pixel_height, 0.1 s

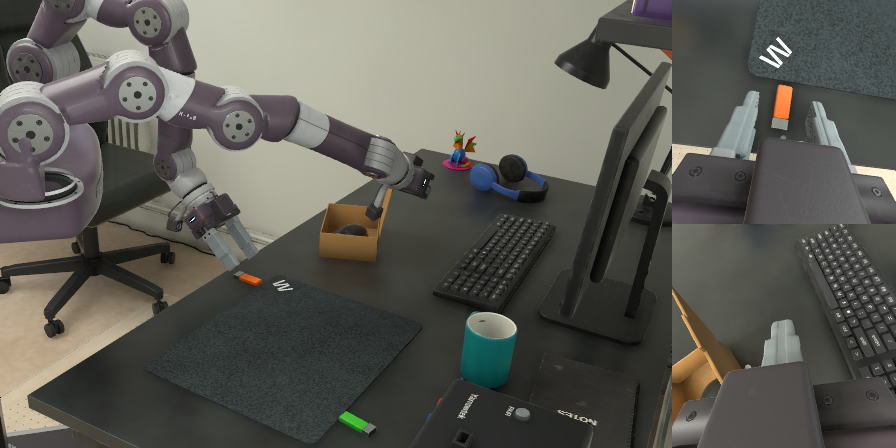R 208 565 1406, 50 54 67, 80 0 -60, 0. L -148 672 1287, 61 70 -36, -51 1 -86, 50. Camera 718, 2 42 91, 100 -5 0

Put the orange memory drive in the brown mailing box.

R423191153 L249268028500500500500
